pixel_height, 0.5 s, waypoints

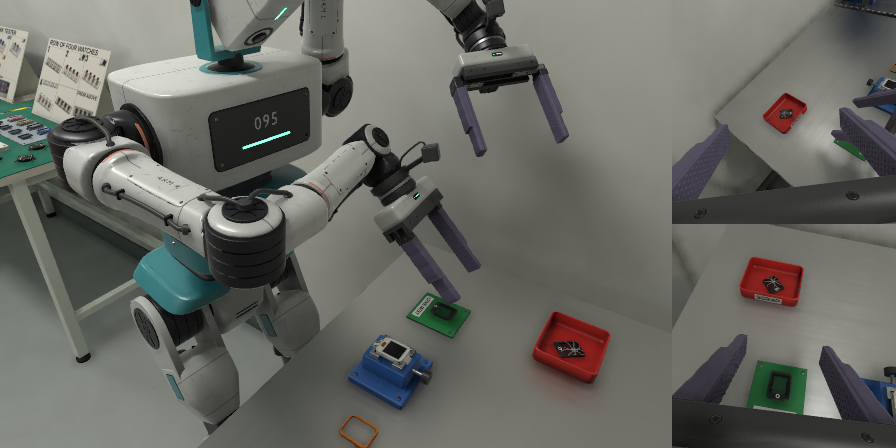R 205 467 601, 60 70 -38, -54 1 -84, 86. L 301 277 720, 21 63 -75, -98 10 -18, 128. Base. Camera 556, 0 52 85, 100 -1 0

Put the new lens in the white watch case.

R446288061500508502500 L520139279 B500500500
